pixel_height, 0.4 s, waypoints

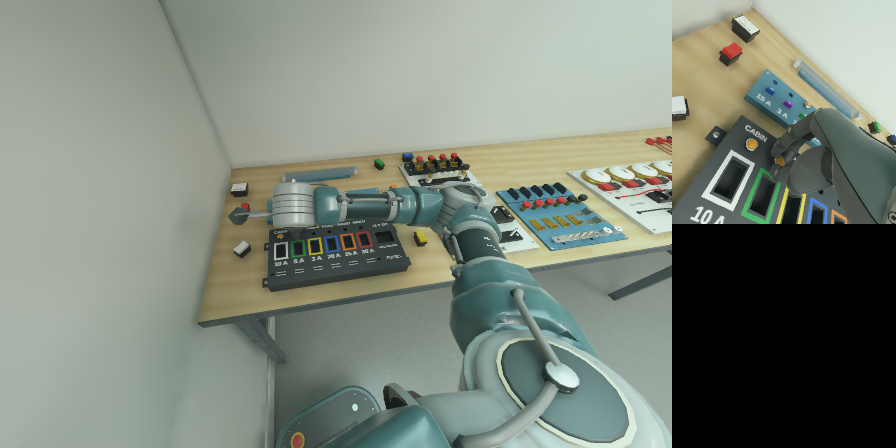R -105 463 374, 0 100 0, -17 0 99, 7, tips 15 35 125, 24 56 126, 6 58 126, -10 42 56, -22 42 51. Base. Camera 515, 0 75 66, 100 0 0

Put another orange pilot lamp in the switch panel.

R296231052500500500502t500499500i500502500m500502500r500500500l500500500 B500500500
